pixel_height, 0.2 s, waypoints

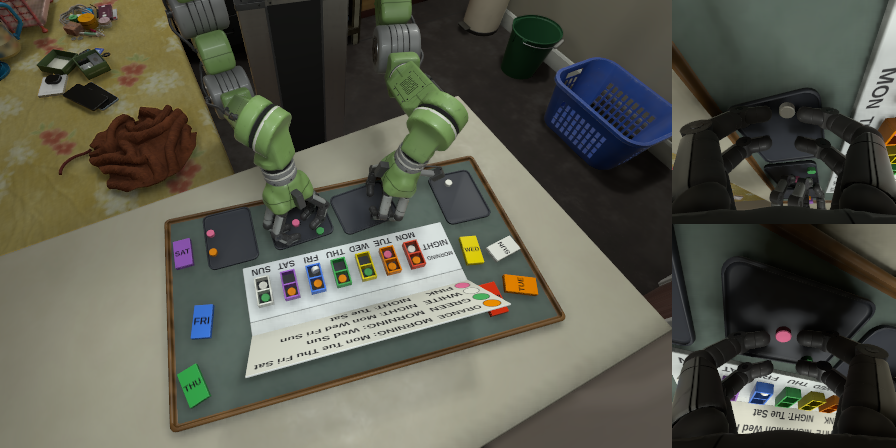R -70 651 352, 17 96 -22, 78 0 62, 26, tips 18 -21 131, 18 21 131, -18 20 130, -18 -20 130. L 94 652 416, -28 96 -2, 8 1 -100, 24, tips 18 20 131, 18 -20 130, -18 -21 131, -18 20 130. Base. Camera 666, 0 87 49, 100 0 0

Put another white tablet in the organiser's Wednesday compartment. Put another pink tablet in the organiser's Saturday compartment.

R300229012500500500482t500508500i500490500m500490501r500510501 L377204012500500500484t500492500i500509500m500510500r500490500 B500500500
